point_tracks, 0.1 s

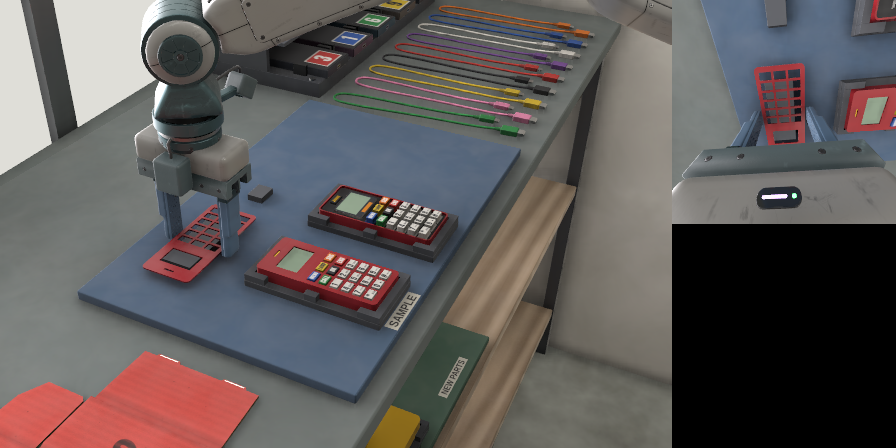R -147 11 910, 0 82 57, 89 26 -37, 63. Camera 556, 0 -82 -57
0: (189.7, 136.4, 0.842)
1: (169.1, 223.6, 0.926)
2: (232.6, 243.8, 0.894)

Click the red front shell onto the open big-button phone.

0: (189.6, 136.4, 0.842)
1: (171.3, 224.4, 0.925)
2: (230.1, 243.1, 0.896)
